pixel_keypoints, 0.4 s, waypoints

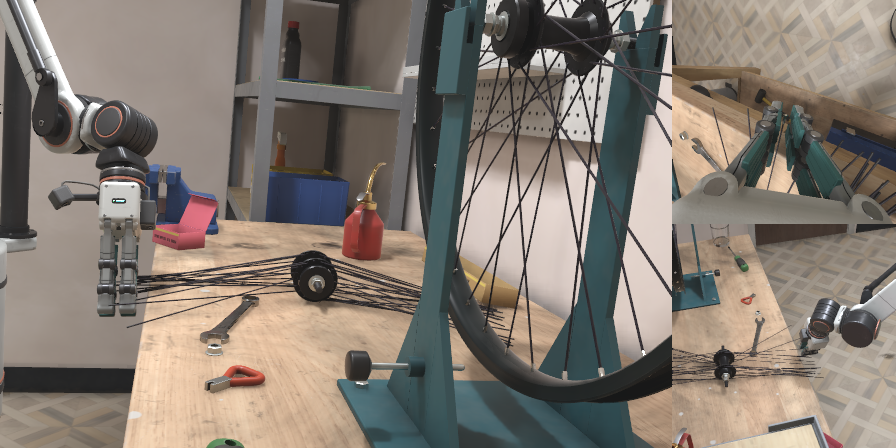R -298 105 971, 5 96 -29, -20 29 93, 13. Camera 275, 10 -98 -15

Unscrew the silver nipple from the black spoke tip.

R285495412283623498282605496
